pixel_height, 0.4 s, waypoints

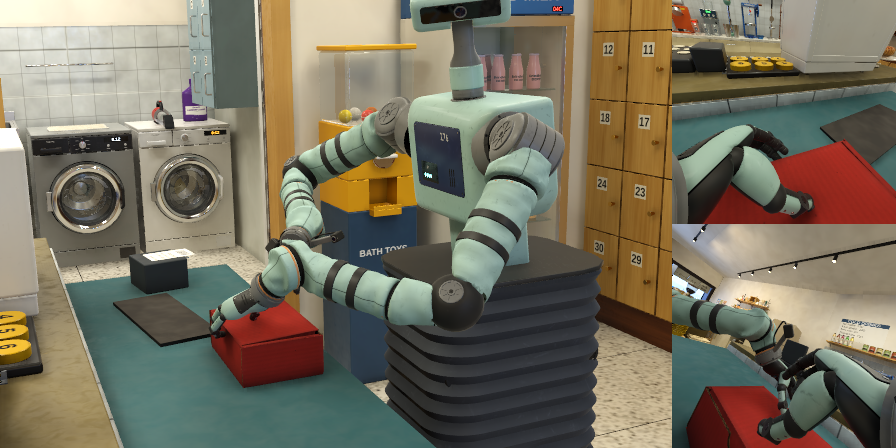R -102 447 1541, 5 71 -70, -51 -58 -63, 37, tips 11 6 104, 13 75 105, 5 37 62. L -197 508 1481, -12 69 71, 91 -21 36, 53, tips 14 -5 105, 18 -73 105, 3 -69 104. Base. Camera 588, 0 21 98, 100 2 0

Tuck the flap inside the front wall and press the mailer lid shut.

R272253176497514505503t502497500i500500500m500500499 L237326073493499518497t492496499i500500500m501498501 B500500500
